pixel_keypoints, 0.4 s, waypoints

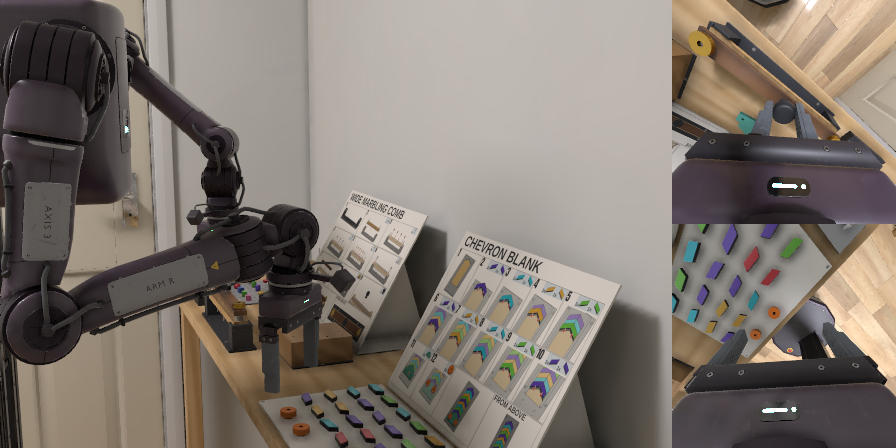R -63 213 1239, 1 99 17, -42 16 -89, 110. L -235 115 1797, 2 99 17, -81 -9 59, 30. Base. Camera 531, -1 -99 -17

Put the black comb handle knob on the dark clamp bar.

R454597500 L387500500385583495392585505 B500500500
